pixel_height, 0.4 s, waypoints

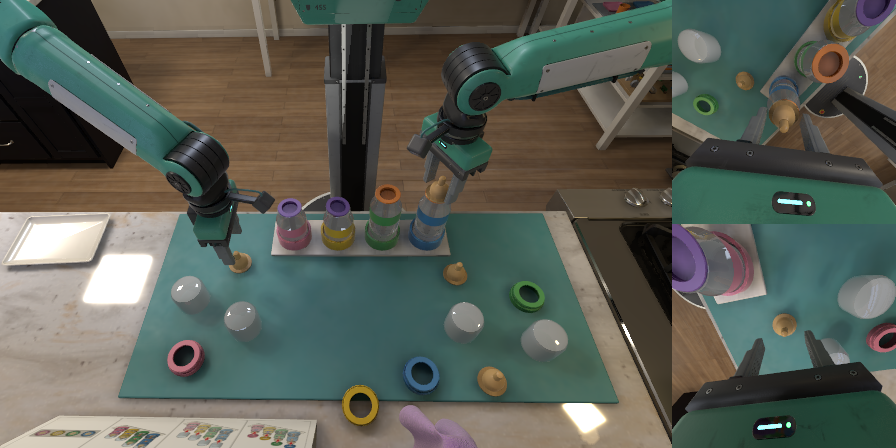R -209 584 393, 0 100 1, -2 1 -100, 60. L 175 493 451, -1 100 0, -49 -1 87, 50. Base. Camera 668, -2 80 60, 100 2 0

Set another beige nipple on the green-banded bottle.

R231243084 L453158248500512500500 B500500500
